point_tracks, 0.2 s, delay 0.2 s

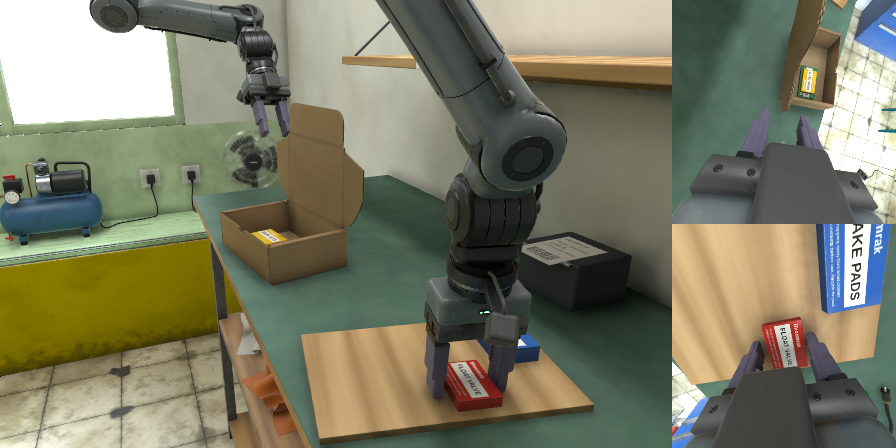R 146 174 578, 0 91 42, 99 -6 13, 62. L -133 -206 1122, 24 94 -24, -85 9 -52, 41. Base. Camera 378, -1 -95 -32
0: (477.7, 286.7, 0.527)
1: (429.9, 382.2, 0.572)
2: (500.2, 374.7, 0.583)
10: (262.4, 80.3, 1.150)
11: (261.1, 128.5, 1.106)
12: (286.7, 128.6, 1.138)
base: (0.000, 0.000, 0.000)

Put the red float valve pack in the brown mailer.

0: (478.3, 286.8, 0.527)
1: (432.3, 382.1, 0.572)
2: (498.3, 375.1, 0.582)
10: (262.5, 80.3, 1.150)
11: (261.2, 128.4, 1.106)
12: (286.8, 128.5, 1.138)
